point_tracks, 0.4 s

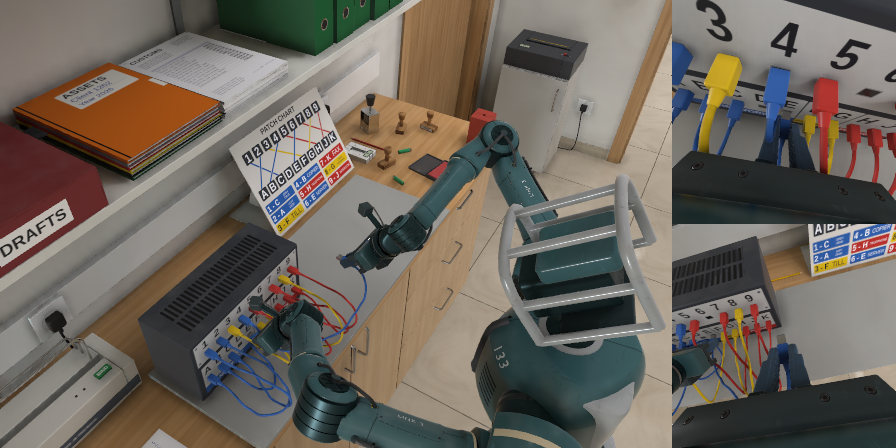R 29 83 1321, -55 31 77, 56 -55 62, 14. L -175 261 1317, -54 34 77, 55 -55 63, 14. Base. Camera 1150, 0 -75 -66
0: (379.6, 244.4, 1.229)
1: (343.7, 263.4, 1.311)
2: (351.7, 254.8, 1.332)
10: (283.3, 326.4, 1.224)
11: (263.4, 331.9, 1.328)
12: (254.0, 341.9, 1.307)
base: (0.000, 0.000, 0.000)

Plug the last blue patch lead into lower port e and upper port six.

0: (379.5, 244.3, 1.229)
1: (345.3, 261.6, 1.316)
2: (350.0, 256.5, 1.328)
10: (279.3, 324.5, 1.230)
11: (258.0, 332.1, 1.329)
12: (252.4, 337.9, 1.316)
